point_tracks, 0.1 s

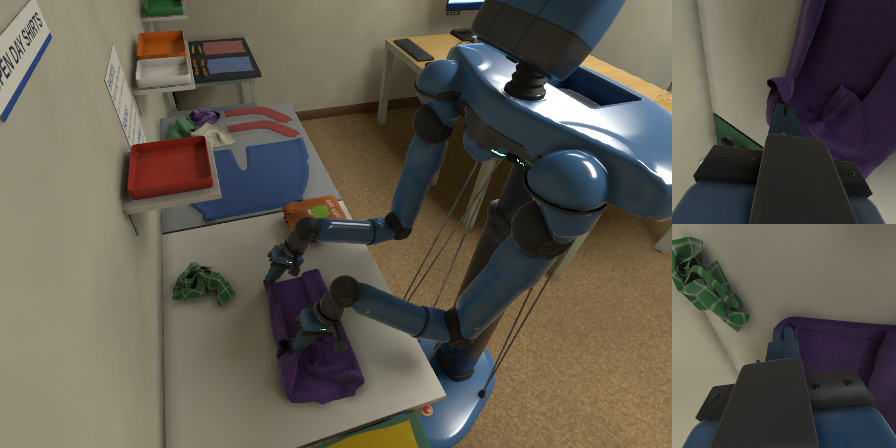R -206 172 1242, -55 70 45, 77 22 60, 3. L -98 315 1025, -53 70 47, 78 21 58, 2. Base. Camera 1023, 3 -73 -68
0: (288.8, 252.2, 1.188)
1: (266.6, 277.0, 1.235)
2: (273.0, 278.0, 1.249)
10: (321.3, 316.5, 0.969)
11: (301.1, 343.9, 1.032)
12: (293.9, 343.7, 1.019)
base: (0.000, 0.000, 0.000)

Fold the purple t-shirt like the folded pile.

0: (294.9, 253.2, 1.199)
1: (270.0, 276.9, 1.239)
2: (276.1, 278.4, 1.254)
10: (334.8, 315.9, 0.989)
11: (311.3, 343.0, 1.046)
12: (304.6, 342.4, 1.032)
